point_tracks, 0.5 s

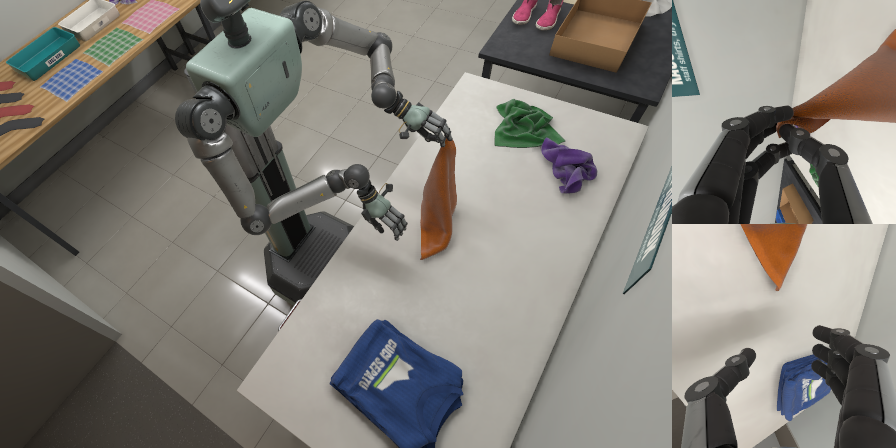R 180 21 1456, 49 71 50, 65 7 -75, 66, tips 0 -43 145, 23 41 146, 0 41 147, -23 40 146. L 341 -268 1375, 83 55 9, -29 27 92, 1, tips 0 4 143, 23 1 143, 0 -15 149, -23 8 141. Base. Camera 2266, -14 -52 -84
0: (372.8, 202.8, 1.396)
1: (379.5, 228.3, 1.488)
2: (398.9, 230.4, 1.424)
3: (0.000, -0.043, 0.145)
4: (0.023, 0.041, 0.146)
5: (0.000, 0.041, 0.147)
6: (-0.023, 0.040, 0.146)
10: (412.4, 115.7, 1.363)
11: (441.7, 139.1, 1.384)
12: (445.1, 136.2, 1.365)
13: (0.000, 0.004, 0.143)
14: (0.023, 0.001, 0.143)
15: (0.000, -0.015, 0.149)
16: (-0.023, 0.008, 0.141)
base: (0.000, 0.000, 0.000)

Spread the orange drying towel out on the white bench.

0: (382.0, 204.1, 1.435)
1: (382.5, 227.1, 1.536)
2: (402.8, 231.8, 1.480)
3: (0.000, -0.042, 0.145)
6: (-0.023, 0.041, 0.147)
10: (415.9, 115.7, 1.390)
11: (444.7, 137.8, 1.415)
12: (448.1, 135.0, 1.397)
13: (0.000, -0.015, 0.131)
14: (0.023, 0.003, 0.141)
15: (0.000, 0.008, 0.140)
